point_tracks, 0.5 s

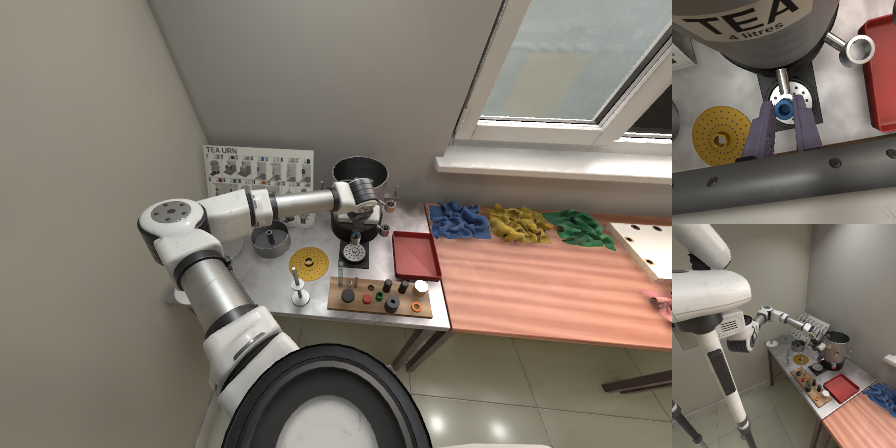R 67 5 769, 4 31 95, 100 7 -7, 19. Base. Camera 742, 0 -67 -74
0: (357.9, 211.0, 0.655)
1: (350.0, 224.1, 0.771)
2: (362.2, 224.9, 0.768)
base: (0.000, 0.000, 0.000)

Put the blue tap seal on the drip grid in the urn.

0: (360.2, 215.9, 0.668)
1: (350.6, 228.4, 0.782)
2: (360.7, 227.9, 0.783)
